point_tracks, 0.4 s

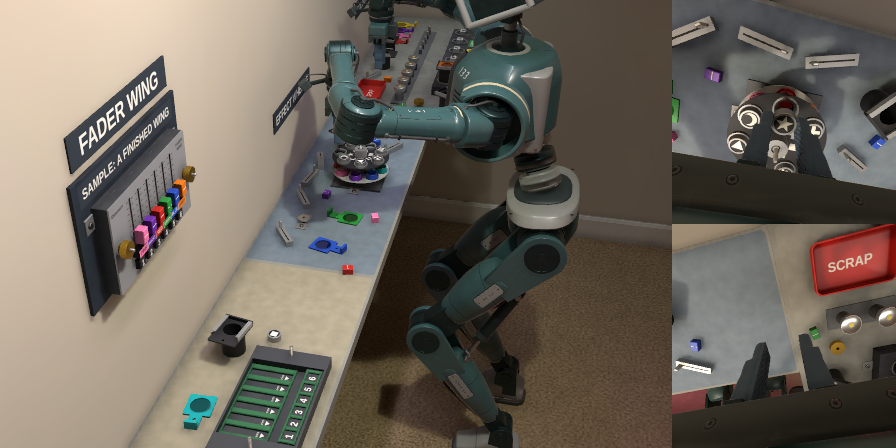R 122 -450 2375, 1 85 52, 23 -51 83, 32. L 10 -216 2083, 1 85 52, 24 -51 83, 24. Base. Camera 1885, 0 -85 -53
0: (379.8, 18.9, 2.312)
1: (377.2, 64.4, 2.354)
2: (380.8, 57.8, 2.397)
10: (339.0, 88.6, 2.020)
11: (341.3, 130.7, 2.101)
12: (337.0, 138.5, 2.065)
base: (0.000, 0.000, 0.000)

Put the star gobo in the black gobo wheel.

0: (379.7, 18.9, 2.312)
1: (377.1, 64.4, 2.353)
2: (380.7, 57.7, 2.397)
10: (339.1, 92.5, 2.028)
11: (340.9, 135.0, 2.106)
12: (337.4, 141.2, 2.077)
